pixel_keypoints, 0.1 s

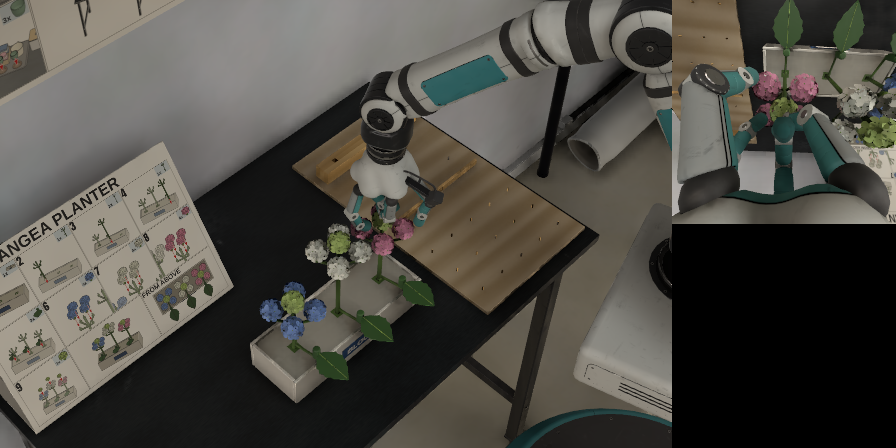R 76 -13 1752, 0 65 76, -99 -8 7, 57, tips 0 -57 147, -10 4 126, 18 25 147, 12 -17 100, -29 -9 147. Base. Camera 1545, 0 -65 -76

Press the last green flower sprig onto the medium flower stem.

R550392486569473486525467486t500500500i499500499m500500500r500500503l500500500 B500500500
